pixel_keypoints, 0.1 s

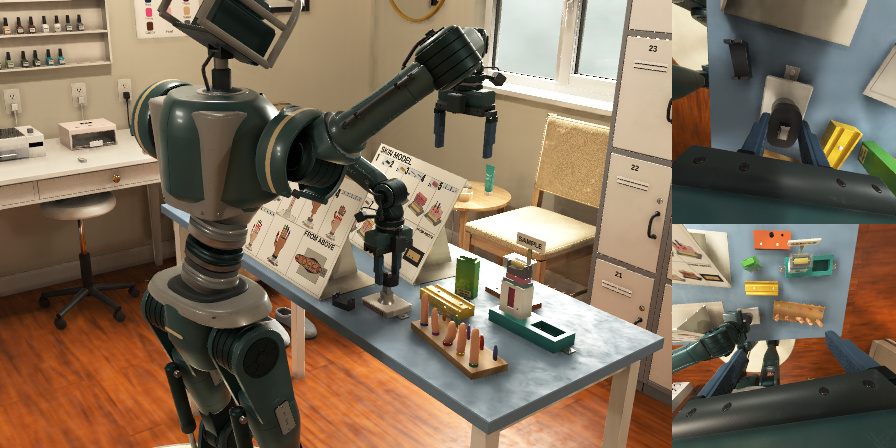R 262 -160 1538, -1 94 35, 71 25 -66, 110. L 121 126 1764, -1 94 35, 82 -19 54, 39. Base. Camera 806, 1 -94 -35

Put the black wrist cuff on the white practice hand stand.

L552520504557586503541594506 B500500500
